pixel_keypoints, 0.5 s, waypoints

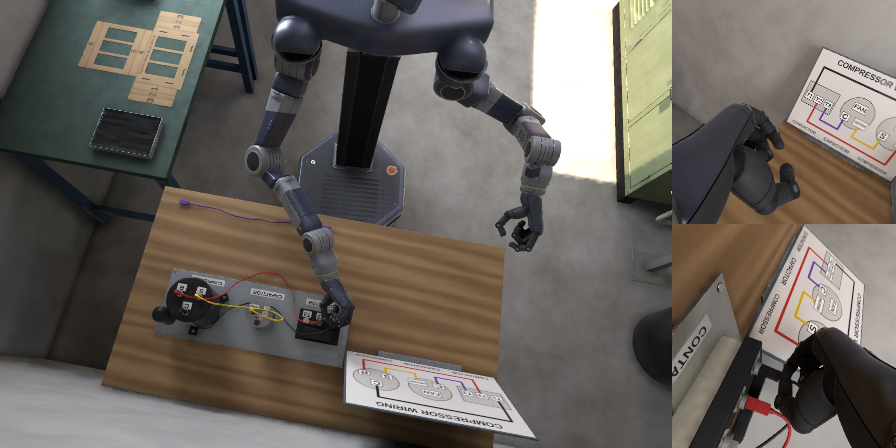R -13 280 1251, -35 93 10, 92 36 -11, 0, tips 17 42 105, 19 51 107, 7 45 63, -10 43 56, -22 42 51. L 422 44 1163, -65 63 43, -59 -77 23, 9, tips 17 -29 107, 18 -64 107, 7 -43 74, -10 -40 66, -21 -39 59. Base. Camera 1360, 5 -32 -95

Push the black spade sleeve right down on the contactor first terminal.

R509594502489652502498658501t506525479i506475479m500500500r500500500l501499501 L706483500661520502671537500t500500500i500500500m500500500r500500500l501500500 B500500500
